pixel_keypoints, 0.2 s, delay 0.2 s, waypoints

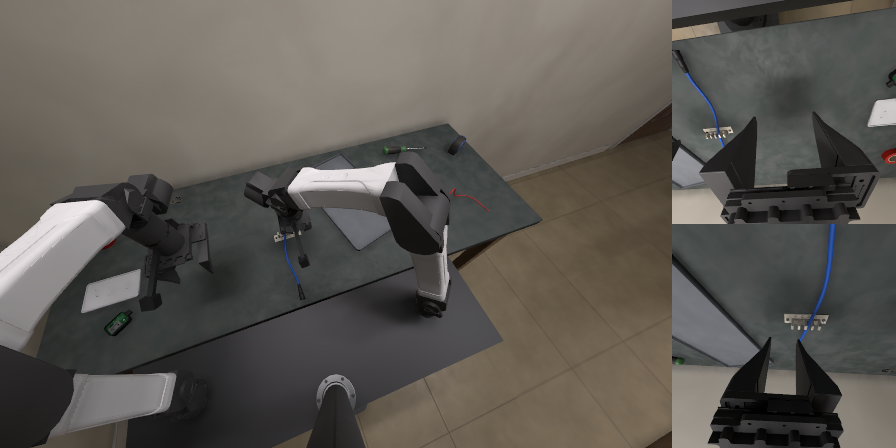R -113 19 674, -8 10 99, -98 20 -10, 34. L -340 123 542, -1 48 87, -95 27 -16, 75. Camera 691, 0 -52 -85

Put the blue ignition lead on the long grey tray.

R448518559462516549446520550 L325548500337585499379566501
